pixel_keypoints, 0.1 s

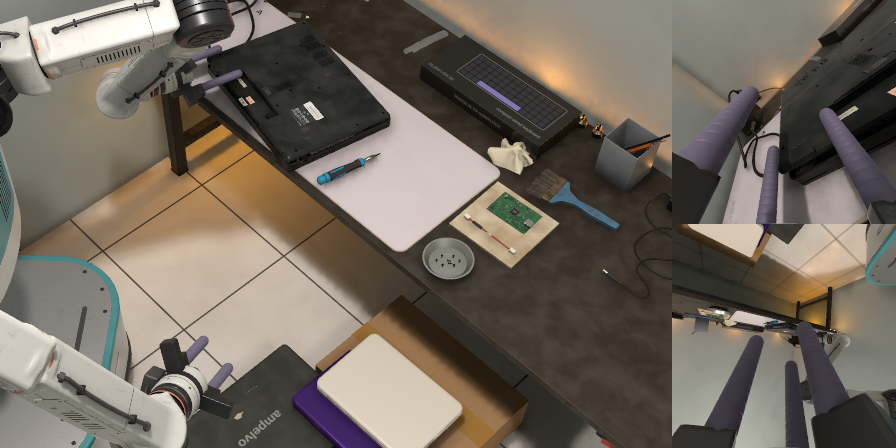R -198 212 1644, 22 -26 94, -72 61 33, 48. L -227 -356 2210, 84 -39 37, 44 90 -5, 83. Camera 1582, 3 -62 -78

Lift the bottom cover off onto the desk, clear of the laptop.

R344750500 L339271499400271498381212498
